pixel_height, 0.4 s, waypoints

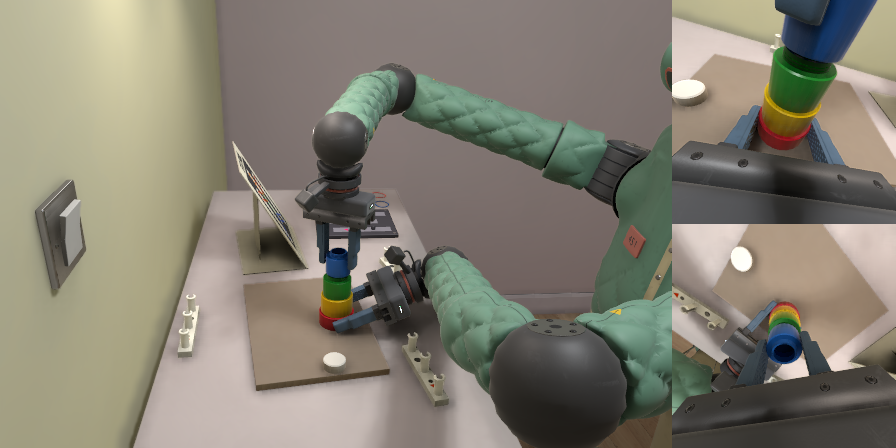R 12 455 864, 0 100 0, -91 0 41, 42. L 14 570 865, -92 37 -13, -14 0 99, 61. Camera 597, 1 41 91, 100 -2 0

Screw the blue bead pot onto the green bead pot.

R337260136500535500495 L337314026500500500494
